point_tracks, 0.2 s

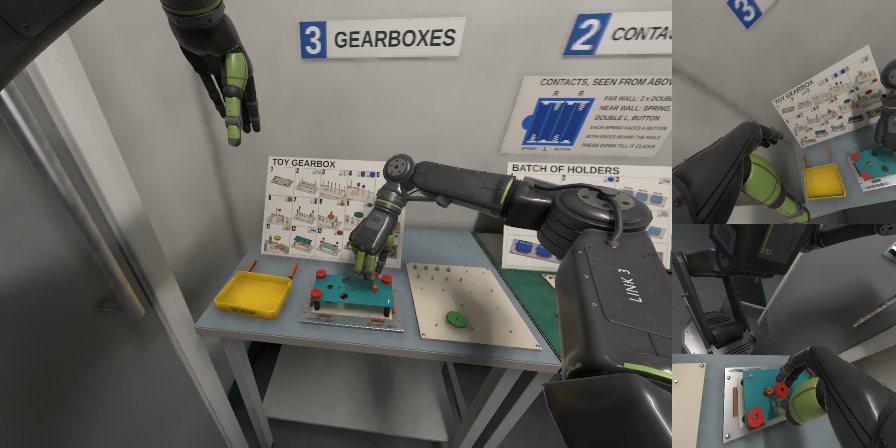R 84 107 530, 3 88 48, -68 36 -63, 17, tips 15 32 124, 23 63 125, 6 64 124, -10 43 56, -22 42 50. L -138 -142 367, 0 87 49, 10 49 -87, 96, tips 15 12 123, 21 -106 124, 4 -106 125, -13 -107 122, -28 -104 102. Base. Camera 446, 0 -87 -50
0: (376.6, 224.0, 0.473)
1: (378.3, 267.9, 0.542)
2: (368.5, 276.2, 0.519)
3: (0.015, 0.032, 0.124)
4: (0.023, 0.063, 0.125)
5: (0.006, 0.064, 0.124)
6: (-0.010, 0.043, 0.056)
7: (-0.022, 0.042, 0.050)
10: (226.2, 29.0, 0.308)
11: (233.3, 135.8, 0.316)
12: (251.4, 124.0, 0.417)
13: (0.015, 0.012, 0.123)
14: (0.021, -0.106, 0.124)
15: (0.004, -0.106, 0.125)
16: (-0.013, -0.107, 0.122)
17: (-0.028, -0.104, 0.102)
base: (0.000, 0.000, 0.000)

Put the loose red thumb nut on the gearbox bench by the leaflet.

0: (367.0, 218.6, 0.493)
1: (369.1, 264.1, 0.554)
2: (360.6, 266.7, 0.546)
3: (0.016, 0.048, 0.119)
4: (0.022, 0.057, 0.123)
5: (0.006, 0.056, 0.121)
6: (-0.011, 0.042, 0.056)
10: (225.9, 29.3, 0.308)
11: (233.1, 136.0, 0.317)
12: (251.2, 124.2, 0.417)
